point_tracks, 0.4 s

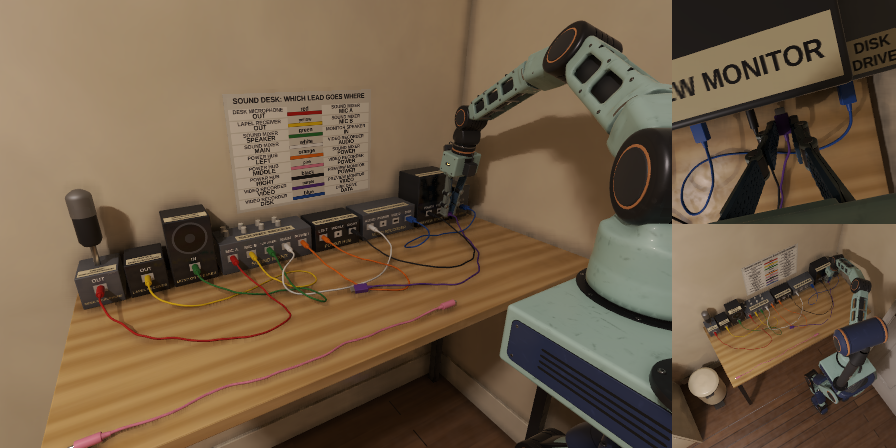R 351 -48 1136, -6 86 50, 88 -18 43, 19. Base. Camera 437, -2 -93 -36
0: (456.6, 171.6, 1.076)
1: (443.0, 208.7, 1.128)
2: (452.3, 206.6, 1.144)
base: (0.000, 0.000, 0.000)

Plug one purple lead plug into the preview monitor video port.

0: (455.1, 171.4, 1.087)
1: (442.7, 207.9, 1.140)
2: (449.7, 206.3, 1.153)
